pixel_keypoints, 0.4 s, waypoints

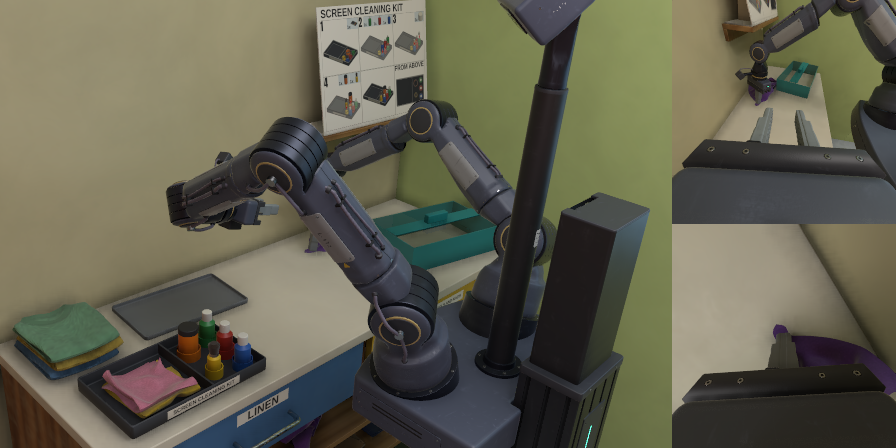R -60 57 1890, -20 90 39, -22 -43 88, 0. L -145 -36 1479, 54 0 84, 80 30 -52, 32. Base. Camera 854, 7 -91 -41

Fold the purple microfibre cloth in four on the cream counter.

R484472498477537495475530499 L390471500 B500500500
